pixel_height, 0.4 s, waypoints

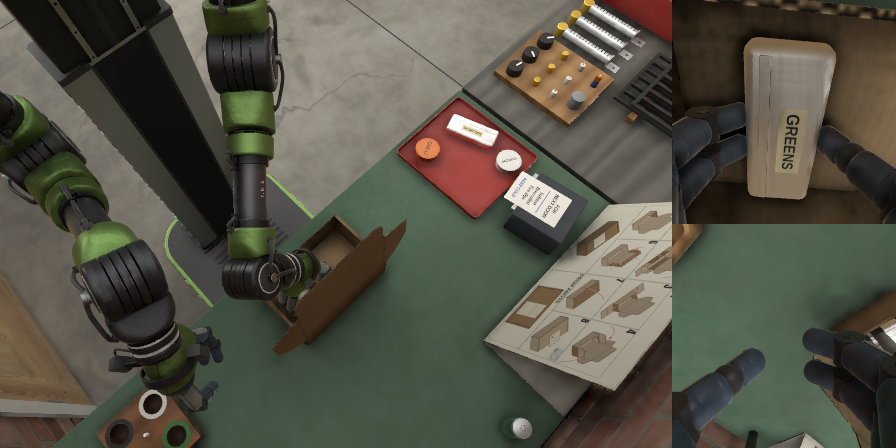R -216 741 72, 15 99 -5, -16 7 99, 24, tips 0 -21 145, 12 20 146, -12 20 146. L -90 968 244, 10 99 -10, 71 0 70, 40, tips 0 28 145, 12 -30 146, -12 -29 146. Base. Camera 989, -4 92 38, 100 4 0

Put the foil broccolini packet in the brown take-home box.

R209371248500500500501t500500500i500499500m500500500 L309294021500500500508t500505500i500495500m500495501 B500500500
